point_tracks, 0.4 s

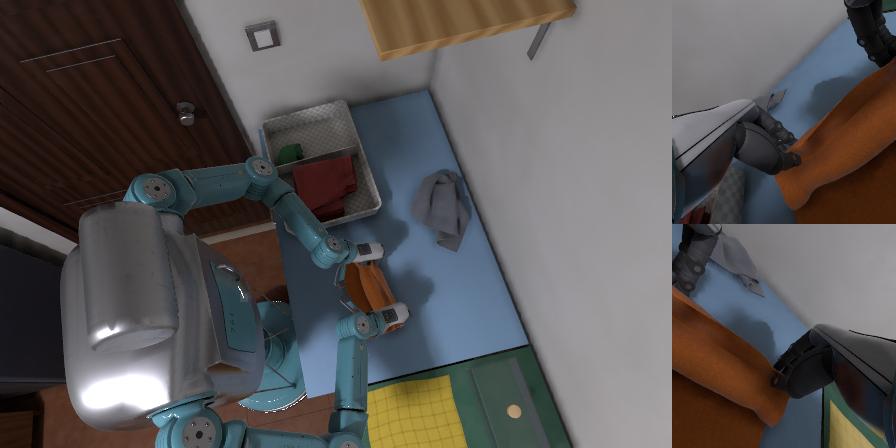R 173 266 1166, 20 32 93, 93 -36 -7, 5, tips 14 34 124, 20 54 126, 4 53 126. L 116 112 1233, 19 32 93, -93 37 7, 6, tips 17 -29 125, 27 -49 125, 4 -51 126. Base. Camera 2044, -7 -37 -93
0: (392.3, 309.9, 1.055)
1: (390.9, 316.5, 1.167)
2: (398.9, 313.5, 1.165)
3: (0.014, 0.034, 0.124)
4: (0.020, 0.054, 0.126)
5: (0.004, 0.053, 0.126)
10: (368.5, 249.3, 1.122)
11: (369.0, 261.1, 1.234)
12: (377.0, 258.0, 1.232)
13: (0.017, -0.029, 0.125)
14: (0.027, -0.049, 0.125)
15: (0.004, -0.051, 0.126)
base: (0.000, 0.000, 0.000)

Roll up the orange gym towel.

0: (387.0, 311.9, 1.047)
1: (395.8, 314.7, 1.157)
2: (402.3, 312.0, 1.151)
3: (0.017, 0.053, 0.117)
4: (0.020, 0.040, 0.120)
5: (0.004, 0.045, 0.122)
10: (362.8, 250.2, 1.115)
11: (373.3, 258.4, 1.225)
12: (379.2, 255.7, 1.219)
13: (0.018, -0.055, 0.117)
14: (0.019, -0.036, 0.119)
15: (0.005, -0.042, 0.122)
